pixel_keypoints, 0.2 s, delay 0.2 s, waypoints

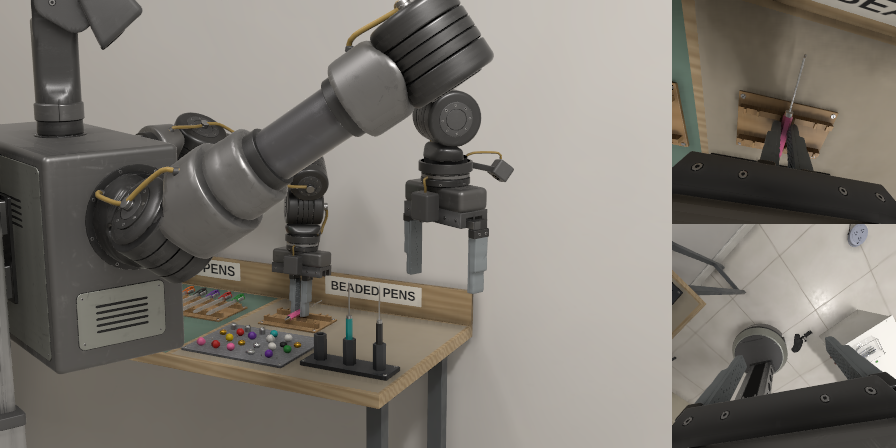R 142 66 1390, 1 98 21, 59 17 -79, 110. L -72 171 2104, -4 99 12, 88 9 -46, 11. Camera 640, -1 -98 -21

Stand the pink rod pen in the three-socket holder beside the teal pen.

R607439499574558499640588499 L460517489469606490459605490
